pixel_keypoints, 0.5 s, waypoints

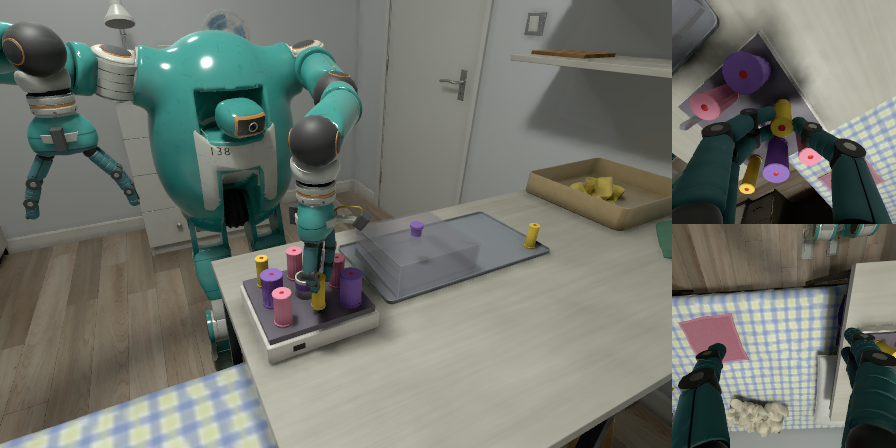R -421 -36 659, 0 89 46, 91 -19 38, 126, tips 0 -75 146, 12 74 147, -12 74 147. L -31 91 660, -1 88 47, -22 45 -86, 16, tips 0 16 145, 12 -17 146, -12 -16 147. Base. Camera 1310, 0 -89 -46

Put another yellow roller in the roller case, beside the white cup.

R227360500 L480496511479596520482585500t500490496i500508497m500509497 B500500500
